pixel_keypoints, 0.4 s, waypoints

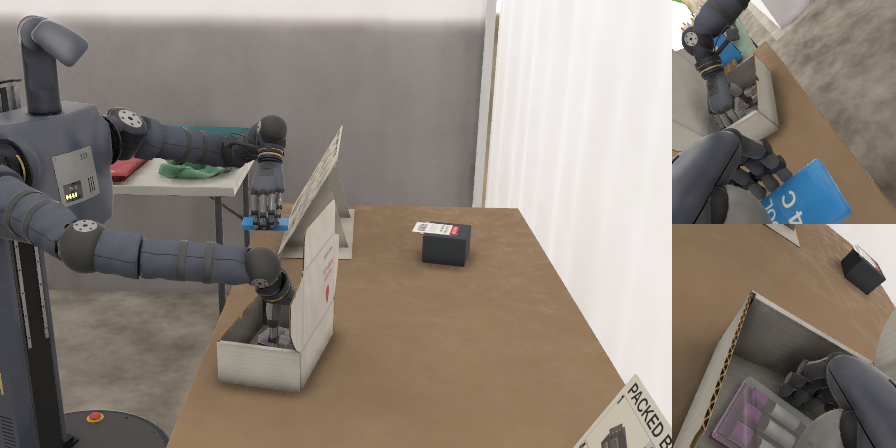R -99 225 1529, 0 94 35, 47 -31 82, 71, tips 16 3 125, 21 89 126, 3 89 126, -12 90 122, -28 91 108. L -175 -9 1800, -1 94 33, 5 -33 94, 51, tips 15 -10 125, 21 -77 125, 3 -76 126, -12 -76 122, -27 -89 109. Base. Camera 1516, 1 -94 -33

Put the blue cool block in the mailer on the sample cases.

R448562493436660492462630495t500500500i500501500m501500500r500501500l500500501 L424420500426487496423498504t500481498i499510499m501506499r500503499l500499499 B500500500
